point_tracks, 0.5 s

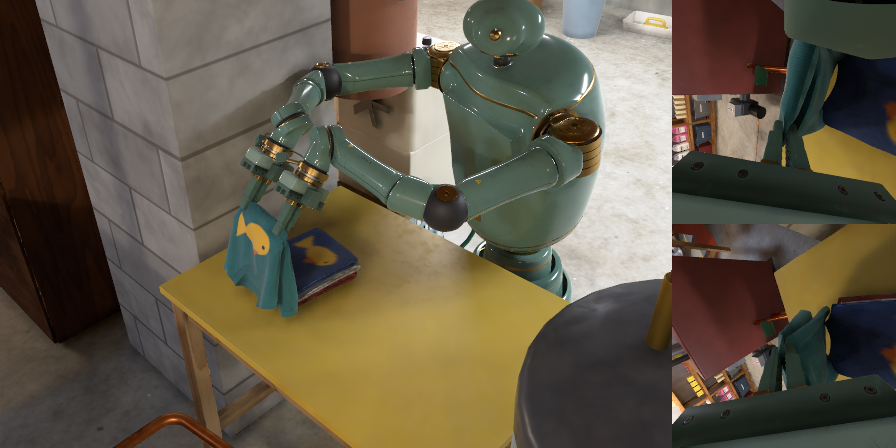R -197 -44 1594, -48 86 14, 62 23 75, 7. L -117 14 1513, -48 87 13, 63 23 74, 6. Base. Camera 1098, -3 -82 -58
0: (272.2, 156.3, 1.578)
1: (242.5, 201.8, 1.584)
2: (251.1, 204.9, 1.604)
10: (306.7, 179.9, 1.498)
11: (284.1, 230.9, 1.523)
12: (275.6, 228.1, 1.504)
base: (0.000, 0.000, 0.000)

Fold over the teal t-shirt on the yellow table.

0: (272.1, 156.2, 1.577)
1: (242.7, 201.9, 1.585)
2: (250.6, 204.7, 1.603)
10: (306.7, 180.0, 1.497)
11: (283.8, 230.9, 1.522)
12: (275.8, 228.2, 1.504)
